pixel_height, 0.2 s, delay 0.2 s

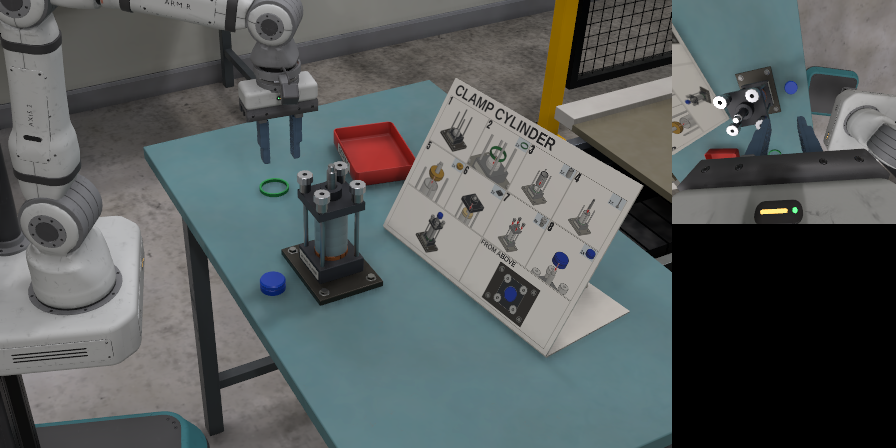R -85 767 1270, 0 100 0, -94 0 -34, 37. Camera 1027, 0 58 81, 100 0 0

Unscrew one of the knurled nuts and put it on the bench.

R319116293501598500500
